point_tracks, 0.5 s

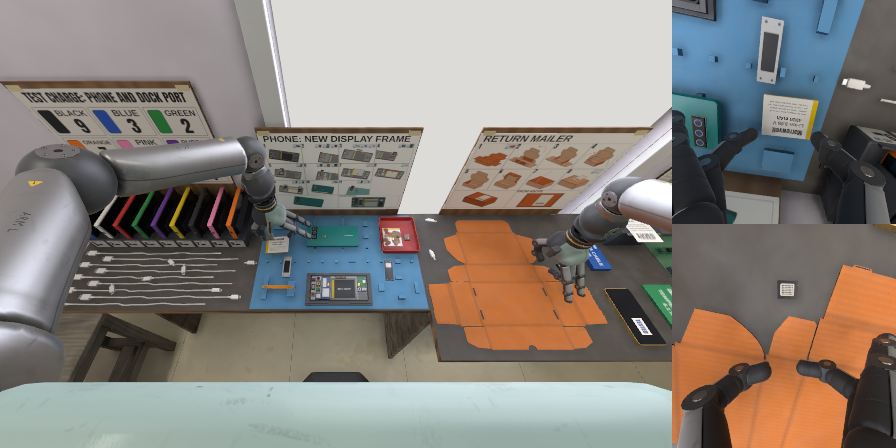R 617 125 761, 10 58 81, 29 76 -58, 25, tips 0 -22 129, 23 99 133, 0 20 131, -23 102 129. L -185 35 806, 1 59 81, -99 9 -5, 61, tips 0 40 145, 23 -103 129, 0 -38 147, -23 -103 129. Base. Head 0 54. Camera 724, 0 -59 -81
0: (569.4, 244.3, 0.664)
1: (538.0, 258.9, 0.774)
2: (549.6, 271.9, 0.747)
3: (0.000, -0.022, 0.129)
4: (0.023, 0.099, 0.133)
5: (0.000, 0.020, 0.131)
6: (-0.023, 0.102, 0.129)
10: (267.5, 210.1, 0.709)
11: (263.0, 235.5, 0.804)
12: (288.9, 233.1, 0.808)
13: (0.000, 0.040, 0.145)
14: (0.023, -0.103, 0.129)
15: (0.000, -0.038, 0.147)
16: (-0.023, -0.103, 0.129)
base: (0.000, 0.000, 0.000)
head: (-0.001, 0.941)

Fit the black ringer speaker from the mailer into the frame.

0: (592.6, 243.7, 0.679)
1: (558.9, 257.9, 0.789)
2: (571.6, 270.3, 0.763)
4: (0.023, 0.102, 0.129)
6: (-0.023, 0.101, 0.130)
10: (267.4, 210.1, 0.710)
11: (262.9, 235.5, 0.804)
12: (288.8, 233.1, 0.809)
14: (0.023, -0.103, 0.128)
15: (0.000, -0.039, 0.146)
16: (-0.023, -0.102, 0.129)
head: (0.002, 0.941)
